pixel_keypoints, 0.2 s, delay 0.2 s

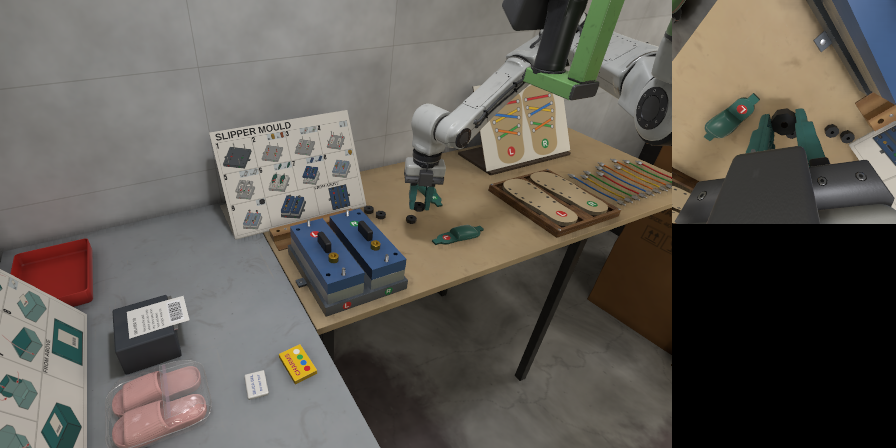R 220 -54 1128, -2 81 58, -100 -6 5, 29. Base. Camera 717, 1 -81 -58

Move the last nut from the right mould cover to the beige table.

R591436582590495568581485587 B500500500
